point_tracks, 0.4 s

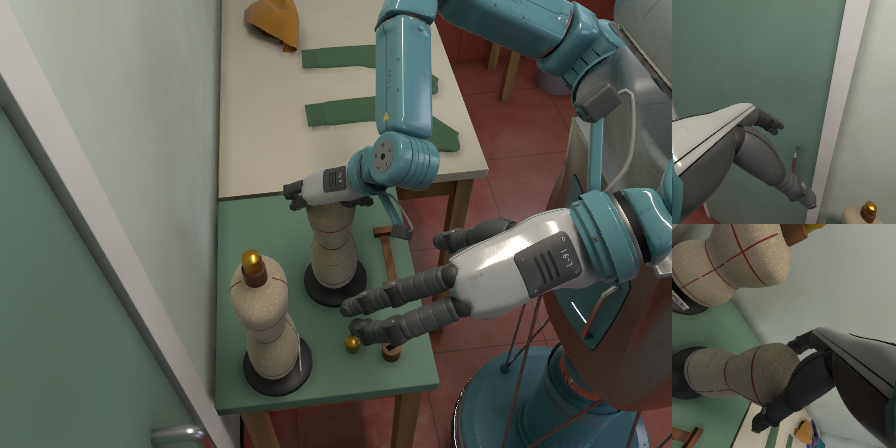R -8 -36 963, 5 15 99, -100 -1 5, 96, tips 15 -12 123, 24 106 124, 7 106 125. L 56 41 487, -61 13 78, 66 -45 60, 96, tips 15 12 123, 21 -106 124, 4 -106 125. Base. Camera 967, -4 -62 -78
0: (324.8, 184.3, 0.844)
1: (366.2, 200.5, 0.960)
2: (293.6, 199.9, 0.966)
3: (0.015, -0.012, 0.123)
4: (0.024, 0.106, 0.124)
5: (0.007, 0.106, 0.125)
10: (533.1, 262.3, 0.394)
11: (443.7, 240.3, 0.522)
12: (357.9, 313.1, 0.453)
13: (0.015, 0.012, 0.123)
14: (0.021, -0.106, 0.124)
15: (0.004, -0.106, 0.125)
base: (0.000, 0.000, 0.000)

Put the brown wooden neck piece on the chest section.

0: (323.3, 179.6, 0.814)
1: (366.3, 196.9, 0.929)
2: (291.3, 196.3, 0.935)
10: (533.3, 262.4, 0.394)
11: (443.8, 240.3, 0.522)
12: (358.0, 313.1, 0.452)
